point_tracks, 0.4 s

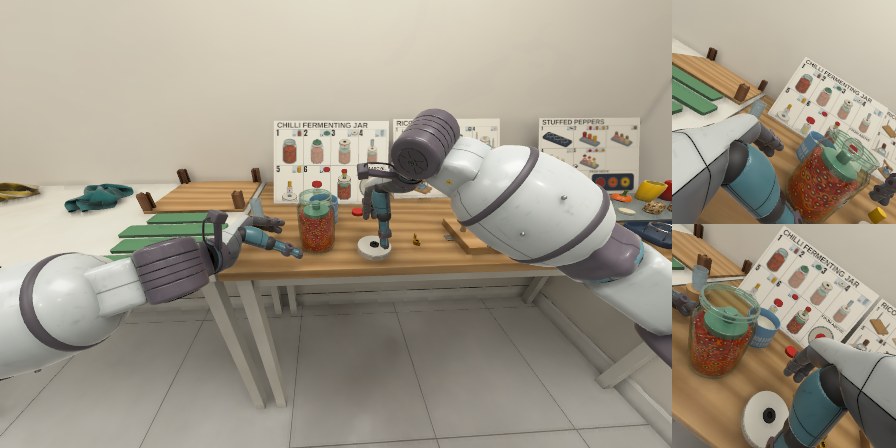R 102 5 566, 0 85 53, -15 -52 84, 109, tips 22 -6 153, 30 123 155, 6 123 154. L -126 34 559, 77 17 61, 49 46 -74, 118, tips 22 11 153, 30 -127 155, 6 -128 155. Camera 381, 0 -85 -53
0: (380.2, 179.7, 0.503)
1: (383.8, 239.7, 0.512)
2: (368.3, 212.6, 0.620)
3: (0.022, -0.006, 0.153)
4: (0.030, 0.123, 0.155)
5: (0.006, 0.123, 0.154)
10: (234.2, 229.5, 0.485)
11: (294.4, 252.1, 0.508)
12: (276.4, 223.9, 0.610)
13: (0.022, 0.011, 0.153)
14: (0.030, -0.127, 0.155)
15: (0.006, -0.128, 0.155)

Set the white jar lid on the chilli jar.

0: (378.5, 191.4, 0.517)
1: (381.3, 248.4, 0.530)
2: (367.5, 222.2, 0.630)
3: (0.022, -0.002, 0.153)
4: (0.030, 0.118, 0.155)
5: (0.006, 0.118, 0.154)
10: (249.1, 226.4, 0.503)
11: (305.7, 247.2, 0.530)
12: (287.8, 222.5, 0.624)
13: (0.022, 0.005, 0.154)
14: (0.030, -0.123, 0.155)
15: (0.006, -0.122, 0.155)
